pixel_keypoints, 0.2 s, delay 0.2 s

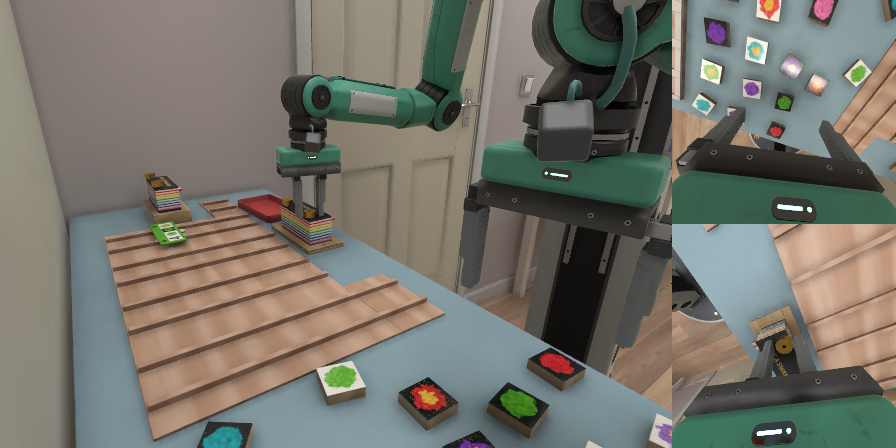R -51 -26 751, 0 94 35, -94 11 -31, 30. L 169 60 323, 0 94 35, -71 -24 66, 110. Base. Camera 304, 0 -94 -34

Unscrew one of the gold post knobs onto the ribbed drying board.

R471385499476476497468479501 L732389500629569500797656500 B500500500
